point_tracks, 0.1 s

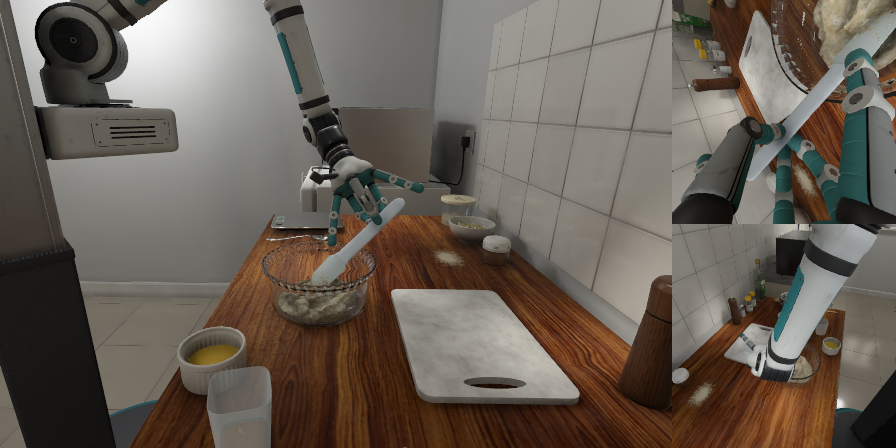R 86 -7 747, 46 83 -31, 27 20 94, 2, tips 0 -11 144, 99 -32 140, 6 5 145, -5 7 145, -100 -32 140. Camera 358, 1 -95 -30
0: (348.9, 173.2, 0.784)
1: (376.0, 218.2, 0.736)
2: (377.7, 220.5, 0.757)
3: (0.000, -0.011, 0.144)
4: (0.099, -0.032, 0.140)
5: (0.006, 0.005, 0.145)
6: (-0.005, 0.007, 0.145)
7: (-0.100, -0.032, 0.140)

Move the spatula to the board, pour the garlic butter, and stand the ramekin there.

0: (350.0, 171.3, 0.783)
1: (376.1, 216.1, 0.731)
2: (378.4, 219.6, 0.761)
3: (0.000, 0.014, 0.126)
4: (0.095, -0.031, 0.142)
5: (-0.009, -0.011, 0.129)
6: (0.008, -0.011, 0.129)
7: (-0.100, -0.032, 0.141)
